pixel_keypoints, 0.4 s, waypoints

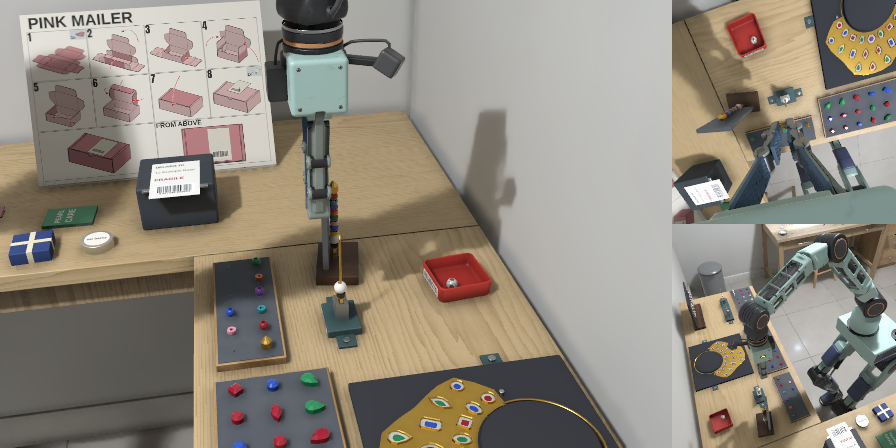R -22 -31 836, 1 85 52, 16 51 -84, 11. Base. Camera 594, -2 -85 -52

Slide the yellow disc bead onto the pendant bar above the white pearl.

R501351510501482507504499511 B500500500
